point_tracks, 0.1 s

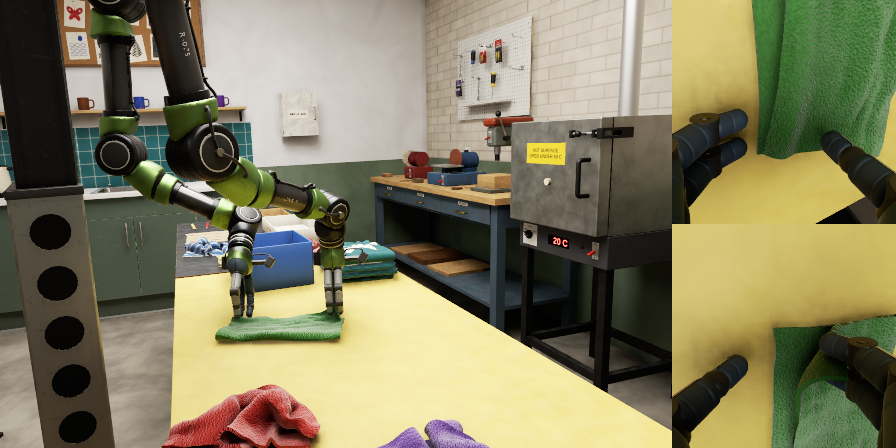R -1 196 1181, 6 99 -16, -4 -16 -99, 52, tips 0 -35 146, 12 34 147, -12 34 147. L -224 206 1184, 6 98 -16, -5 -16 -99, 53, tips 0 36 146, 12 -34 147, -12 -34 147. Base. Camera 1227, -4 -98 -17
0: (331.6, 255.6, 1.201)
1: (335.2, 306.3, 1.217)
2: (333.9, 306.4, 1.146)
3: (0.000, -0.035, 0.146)
4: (0.012, 0.034, 0.147)
5: (-0.012, 0.034, 0.147)
10: (238.8, 259.8, 1.204)
11: (236.5, 310.6, 1.148)
12: (243.8, 310.3, 1.220)
13: (0.000, 0.036, 0.146)
14: (0.012, -0.034, 0.147)
15: (-0.012, -0.034, 0.147)
base: (0.000, 0.000, 0.000)

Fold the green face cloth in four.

0: (331.7, 255.0, 1.205)
1: (335.3, 305.5, 1.222)
2: (333.9, 305.6, 1.150)
10: (239.4, 259.1, 1.207)
11: (237.1, 309.8, 1.152)
12: (244.3, 309.5, 1.224)
14: (0.012, -0.034, 0.146)
15: (-0.012, -0.035, 0.147)
